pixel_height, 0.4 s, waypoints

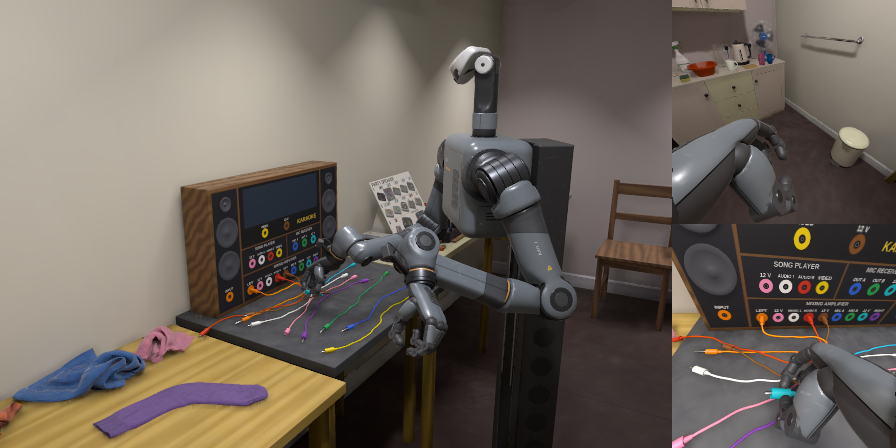R -93 634 1601, -31 87 -38, -50 19 85, 0, tips 16 34 107, 25 56 109, 6 45 63, -14 43 56. L 126 492 937, -50 83 -24, -60 -13 79, 10, tips 17 -27 108, 26 -65 109, 6 -44 75, -13 -40 67. Base. Camera 702, 0 25 97, 100 1 0

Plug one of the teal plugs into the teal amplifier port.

R331282092491533497501t503512495i499489494m500500501r500500500 L404351210500500500501t500500500i500500500m500500500r500500500 B500500500
